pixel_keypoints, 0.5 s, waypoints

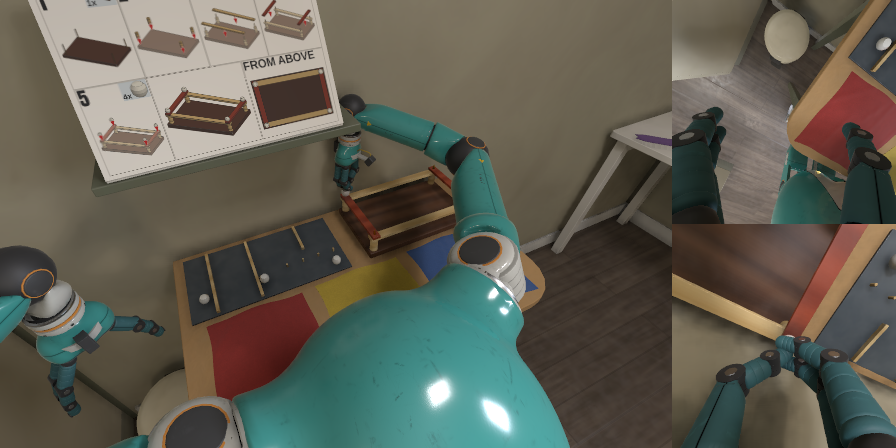R 32 -113 992, -2 72 69, -59 55 -59, 0, tips 0 1 141, 12 -1 143, -12 -1 144. L -359 228 550, 3 72 70, 60 -57 56, 126, tips 0 75 145, 12 -74 147, -12 -74 147. Base. Camera 719, -3 -72 -69

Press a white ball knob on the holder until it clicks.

R511391503511442501507447501t500516486i500488492m500488492 L239651501 B500500500
